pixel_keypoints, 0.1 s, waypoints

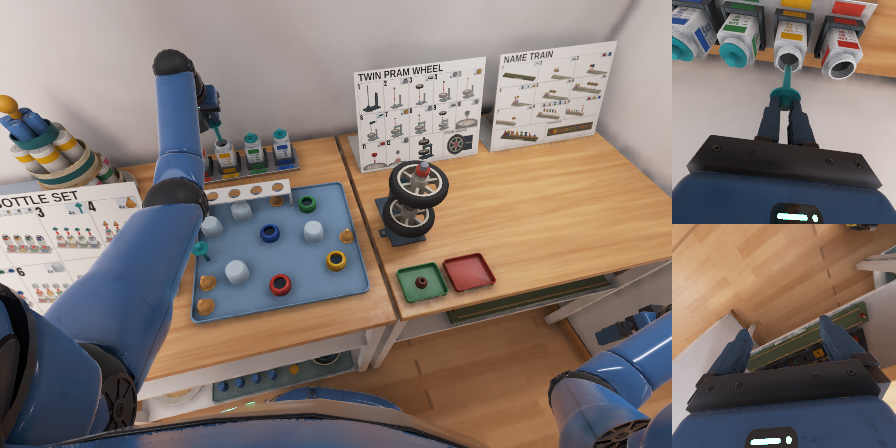R 679 274 708, 0 58 82, -99 -10 7, 94. L -352 -302 855, -6 10 99, -99 11 -7, 16. Base. Head 7 55. Camera 1509, 0 -57 -82

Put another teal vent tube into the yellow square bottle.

R833650500 L365329543375357538385356537 B500500500 E497500
